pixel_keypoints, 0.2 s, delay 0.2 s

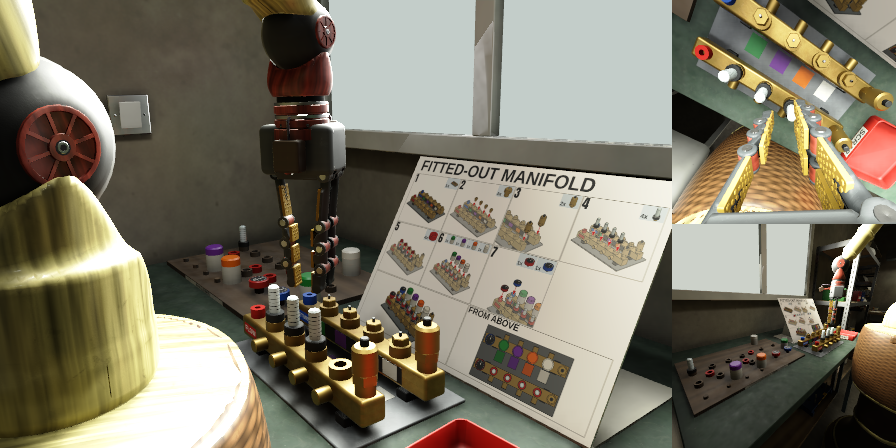R -34 58 675, 3 98 22, 93 6 -37, 26. Base. Camera 1215, -3 -97 -22

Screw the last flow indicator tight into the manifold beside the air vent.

R448389652436518618470514661 B500500500
